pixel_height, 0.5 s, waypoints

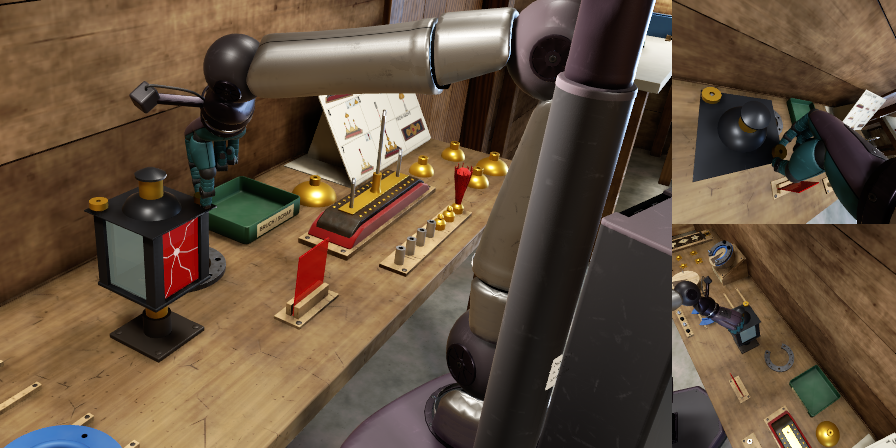R -152 430 889, 0 100 0, -38 0 92, 9, tips 15 30 124, 16 63 125, 7 43 69, -10 40 61, -21 40 55. Camera 665, 4 46 89, 100 -8 0

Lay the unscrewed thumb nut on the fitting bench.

R202192235500409500491t501513496i502488497m500500496r500500497l500501497
